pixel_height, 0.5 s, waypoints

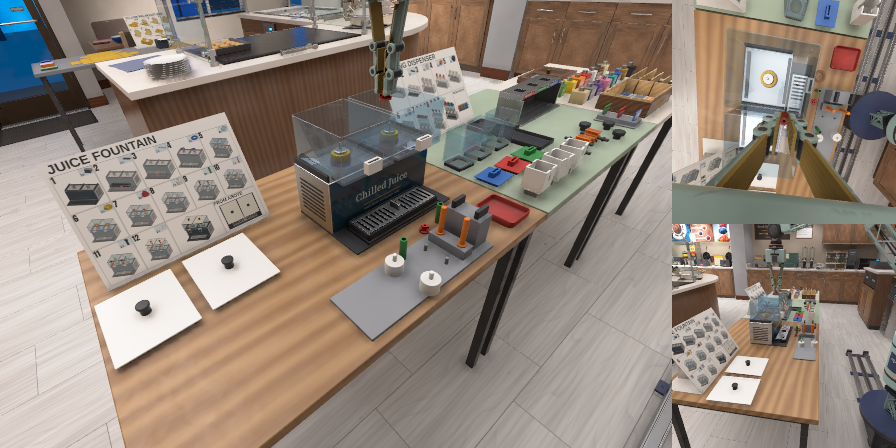R 97 215 787, 0 100 -1, 63 -1 -78, 13. Base. Camera 558, -4 61 79, 100 6 0

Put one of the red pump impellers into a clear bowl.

R389093294501459500494
